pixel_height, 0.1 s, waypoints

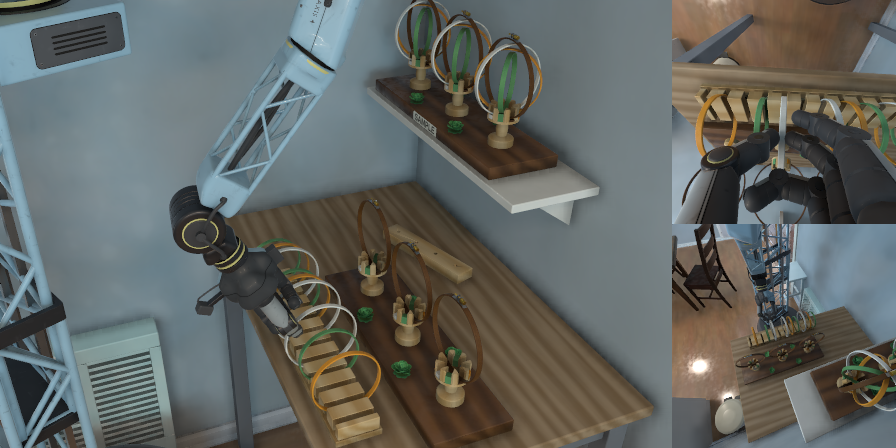R -85 809 1017, 47 86 18, -37 1 93, 6, tips 0 -18 176, 30 18 178, 0 11 177, -30 -25 119. Base. Camera 949, 0 51 86, 100 0 0

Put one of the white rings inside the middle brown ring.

R288320140499499501494t500507497i500500500m500493497r500500500
